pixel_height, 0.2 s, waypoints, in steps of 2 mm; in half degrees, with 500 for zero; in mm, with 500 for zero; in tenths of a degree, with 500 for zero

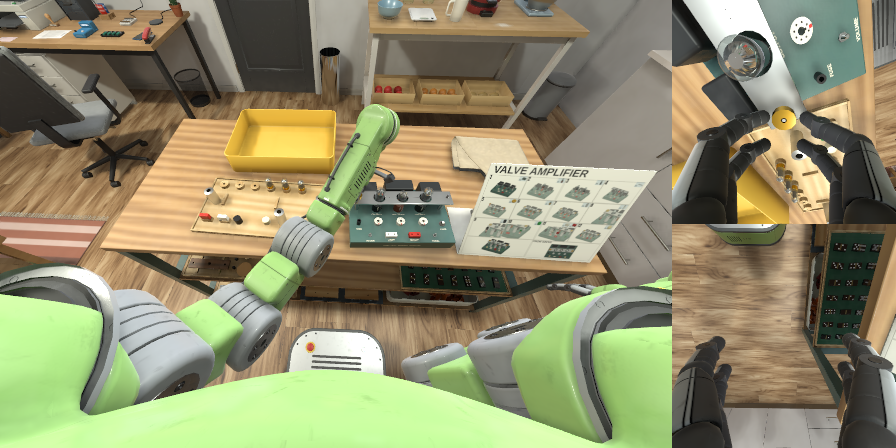R 599 606 92, 0 100 0, 1 0 100, 126, tips 18 -74 147, 18 74 147, -18 74 147, -18 -74 147. L 57 561 458, -14 99 7, -47 0 -89, 32, tips 18 25 146, 18 -24 146, -18 -23 146, -18 24 146. Base. Camera 1474, 0 86 52, 100 0 0

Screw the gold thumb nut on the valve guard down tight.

R573315434i500500500m500500500r500500500 L353191457500482501501t500500500i500500500m500500500r500500500 B500500500
